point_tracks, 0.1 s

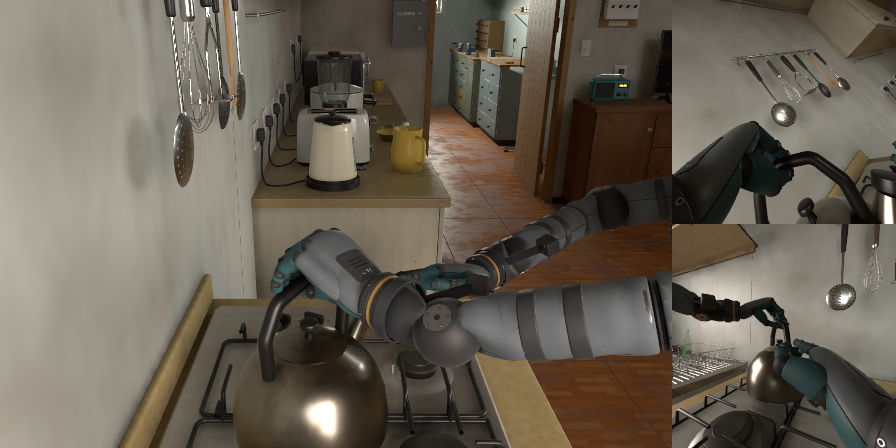R 134 145 832, -36 79 -50, -81 -53 -25, 39, tips 51 86 77, 26 139 103, 2 141 113, -9 38 58, -20 38 55. L -41 67 721, -57 34 75, 41 91 -10, 0, tips 15 -38 123, 22 -51 126, 4 -45 122, -12 -45 121, -28 -49 109. Camera 561, 0 -94 -35
0: (455.6, 257.1, 0.892)
1: (449.2, 338.8, 0.840)
2: (416.2, 318.2, 0.825)
3: (0.051, 0.086, 0.077)
4: (0.026, 0.139, 0.103)
5: (0.002, 0.141, 0.113)
6: (-0.009, 0.038, 0.058)
7: (-0.020, 0.038, 0.055)
10: (361.1, 248.1, 0.631)
11: (304.1, 287.0, 0.719)
12: (297.3, 271.6, 0.722)
13: (0.015, -0.038, 0.123)
14: (0.022, -0.051, 0.126)
15: (0.004, -0.045, 0.122)
16: (-0.012, -0.045, 0.121)
17: (-0.028, -0.049, 0.109)

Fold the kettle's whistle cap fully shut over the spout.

0: (462.7, 237.5, 0.910)
1: (457.6, 316.5, 0.858)
2: (424.4, 295.6, 0.843)
3: (0.051, 0.087, 0.077)
4: (0.026, 0.139, 0.102)
5: (0.003, 0.145, 0.110)
6: (-0.010, 0.037, 0.059)
7: (-0.020, 0.039, 0.055)
10: (360.4, 239.2, 0.628)
11: (298.9, 280.8, 0.713)
12: (291.5, 265.2, 0.714)
13: (0.021, -0.072, 0.106)
14: (0.018, -0.028, 0.115)
15: (0.004, -0.043, 0.120)
16: (-0.012, -0.044, 0.121)
17: (-0.027, -0.048, 0.109)
